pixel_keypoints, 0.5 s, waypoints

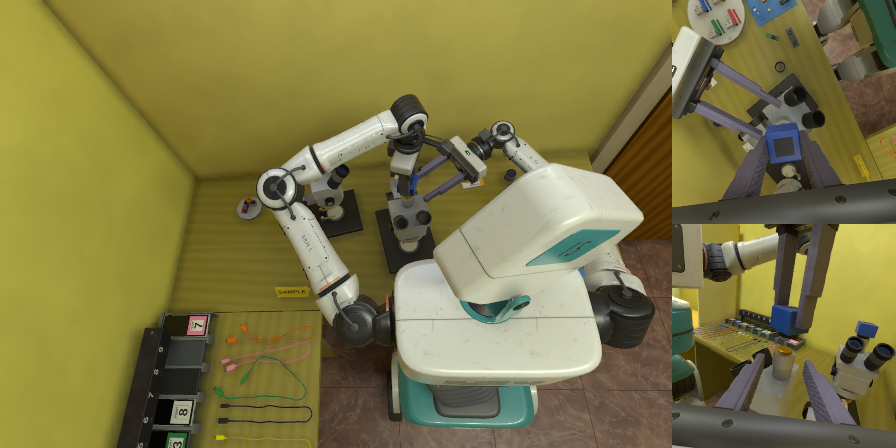R 232 -97 1072, -83 56 5, -48 -75 45, 58. L 185 -106 1009, 15 43 89, -35 87 -36, 45. Base. Camera 1240, -16 -45 -88

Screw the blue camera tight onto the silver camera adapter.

R609420502580472502564442501 L571397500567451501573424498 B500500500
